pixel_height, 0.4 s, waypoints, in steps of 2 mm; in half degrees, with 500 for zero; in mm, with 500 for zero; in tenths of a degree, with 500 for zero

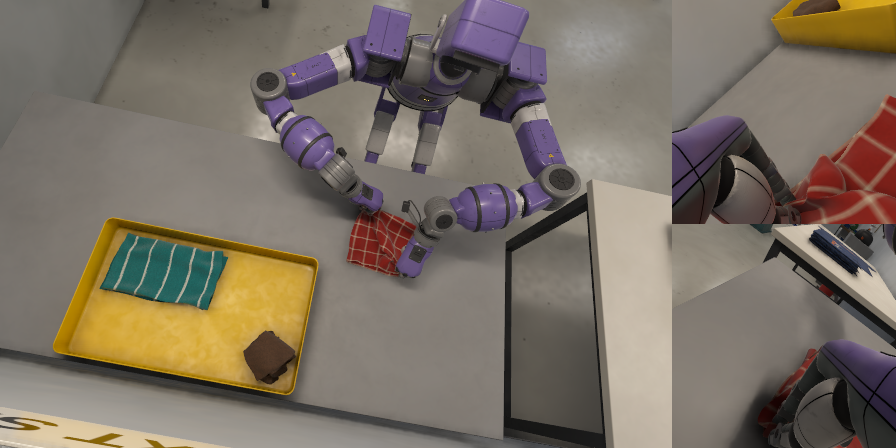R 210 1057 469, 0 100 0, 99 0 -17, 0, tips 14 40 125, 17 54 126, 6 45 63, -10 43 55. L 304 1058 286, 0 100 0, 41 0 91, 0, tips 15 -35 124, 17 -50 125, 6 -45 62, -10 -43 56. Base. Camera 1882, 11 93 36, 99 -12 0

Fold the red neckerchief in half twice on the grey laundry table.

R363206412t503527488i504473487m500500501r500500500 L397268408500500500500t503475490i505524488m500501501r500500500 B500500500
